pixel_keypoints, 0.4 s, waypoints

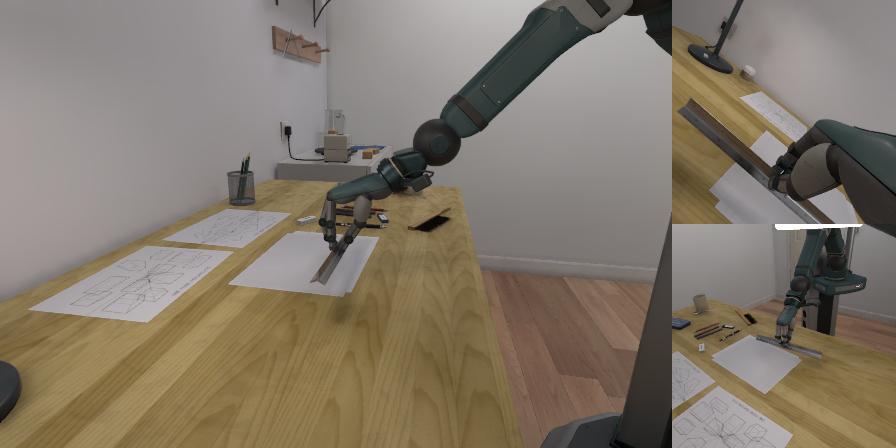R 3 33 705, -25 94 23, -95 -28 12, 0, tips 15 38 125, 21 52 126, 4 52 126. Camera 309, -1 -96 -29

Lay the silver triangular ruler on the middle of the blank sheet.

R495422600485513600475508601t502516494i499489496m500496498
